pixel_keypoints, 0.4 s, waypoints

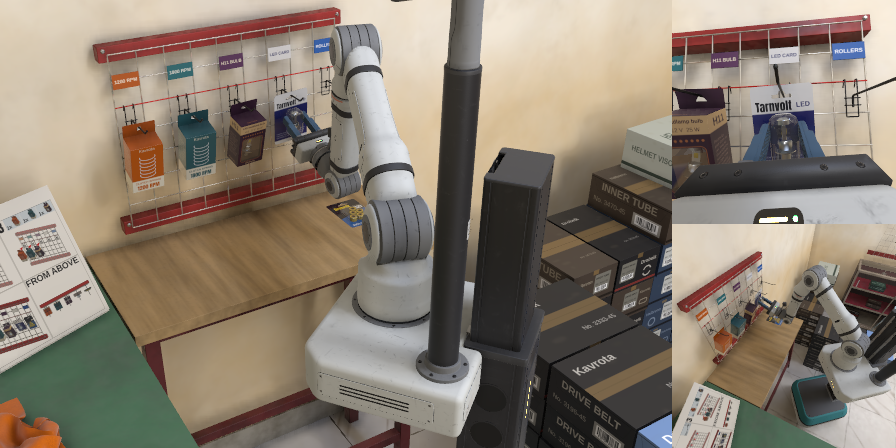R -100 -260 1992, -52 -71 47, 84 -32 45, 39. Camera 1018, -1 -87 -48

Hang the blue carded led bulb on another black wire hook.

R484391501442351497475336505
